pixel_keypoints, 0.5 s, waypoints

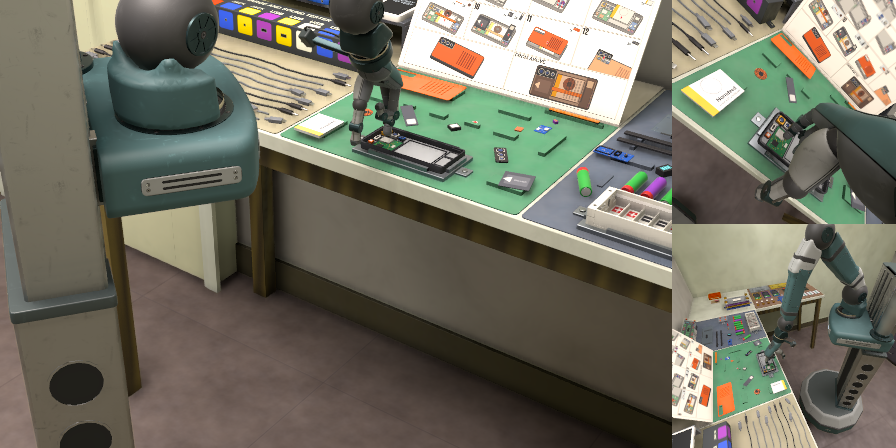R 58 -144 1638, -13 92 36, 59 -22 78, 50, tips 15 2 124, 15 91 125, 6 43 75. Base. Camera 767, 0 -86 -51

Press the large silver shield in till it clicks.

R546259504522376503549365505t500499500i500500500m500500500 B500500500
